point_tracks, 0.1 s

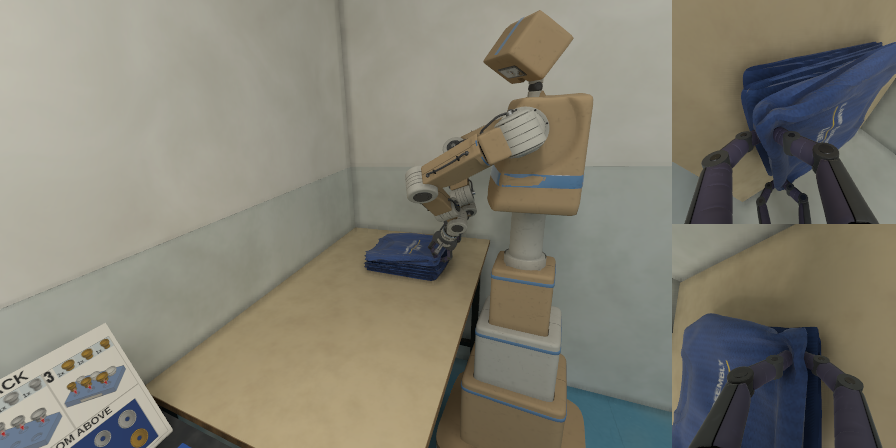R 493 69 1555, -10 58 80, 81 52 -27, 1, tips 0 3 143, 0 21 145. L 401 128 1399, -11 59 80, -81 -52 27, 2, tips 0 -5 143, 0 -24 146. Base. Camera 692, -9 -95 -31
0: (454.6, 222.8, 1.458)
1: (442.4, 237.1, 1.558)
2: (446.5, 239.6, 1.552)
3: (0.000, 0.003, 0.143)
4: (0.000, 0.021, 0.145)
10: (444.6, 238.3, 1.303)
11: (431.4, 253.1, 1.402)
12: (436.4, 256.1, 1.396)
13: (0.000, -0.005, 0.143)
14: (0.000, -0.024, 0.146)
base: (0.000, 0.000, 0.000)

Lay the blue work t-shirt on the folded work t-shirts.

0: (456.0, 223.3, 1.456)
1: (443.9, 237.9, 1.555)
2: (448.0, 240.2, 1.549)
3: (0.000, 0.020, 0.132)
4: (0.000, -0.009, 0.131)
10: (446.1, 238.9, 1.301)
11: (433.4, 254.0, 1.399)
12: (437.8, 256.7, 1.394)
13: (0.000, -0.020, 0.132)
14: (0.000, 0.006, 0.132)
